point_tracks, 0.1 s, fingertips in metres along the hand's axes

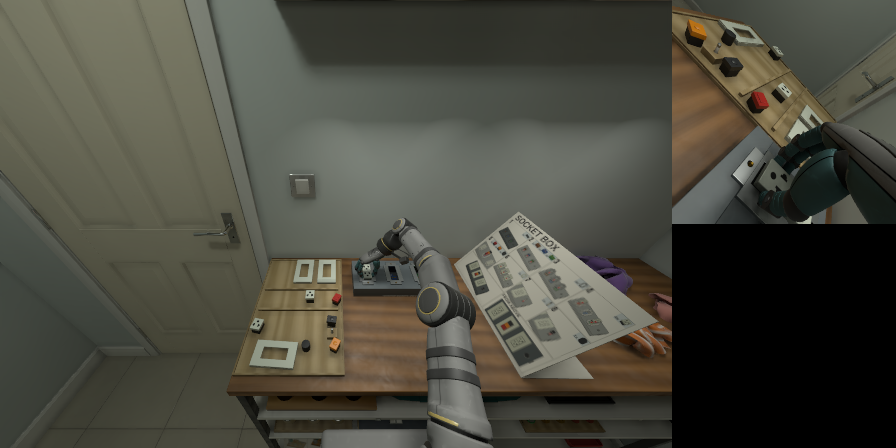R 114 183 817, -2 84 55, -100 0 -2, 25, tips 13 20 105, 20 58 105, 6 58 105. Base. Camera 677, 0 -82 -57
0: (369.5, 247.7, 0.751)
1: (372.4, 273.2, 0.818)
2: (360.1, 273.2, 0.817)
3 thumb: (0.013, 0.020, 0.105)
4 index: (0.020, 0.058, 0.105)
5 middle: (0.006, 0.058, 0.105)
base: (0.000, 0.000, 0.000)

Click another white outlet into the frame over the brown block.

0: (369.4, 248.1, 0.752)
1: (370.3, 273.6, 0.818)
2: (362.0, 273.6, 0.817)
3 thumb: (0.013, 0.027, 0.102)
4 index: (0.020, 0.055, 0.104)
5 middle: (0.006, 0.055, 0.104)
